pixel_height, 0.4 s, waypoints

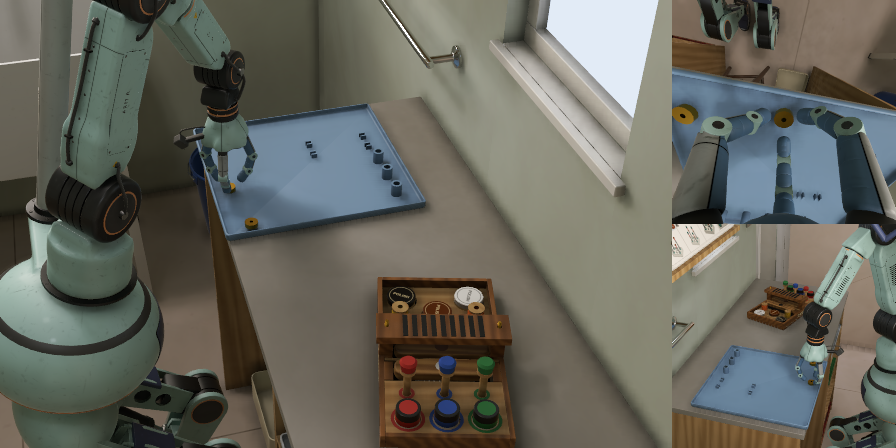R -214 1153 1631, 0 100 0, 5 0 100, 36, tips 0 -26 147, 22 13 146, -23 13 147. Base. Camera 1189, 0 61 79, 100 0 0

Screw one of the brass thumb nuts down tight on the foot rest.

R228184022500499500501t500500500i501501500m501500499 B500500500
